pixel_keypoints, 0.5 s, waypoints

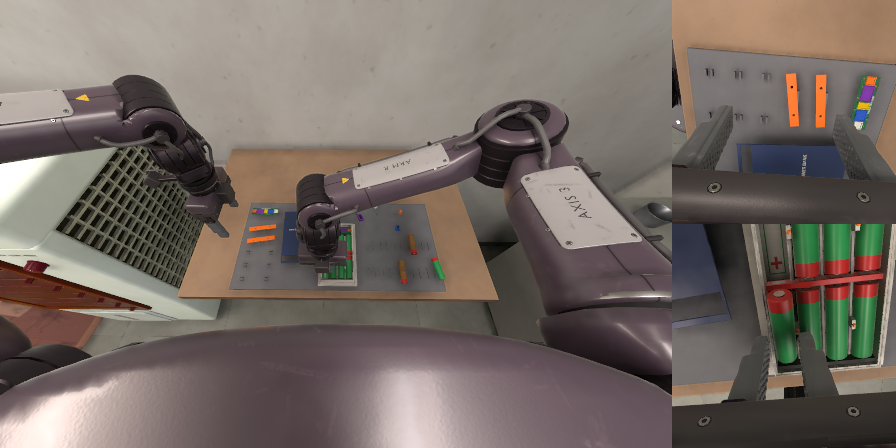R -30 119 611, 0 53 85, 100 3 -2, 23. L -269 -16 559, 0 53 85, 2 -85 53, 80. Base. Head 0 58. Camera 626, 0 -53 -85

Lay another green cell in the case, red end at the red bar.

R487516533479546528498547528 L368441501 B500500500
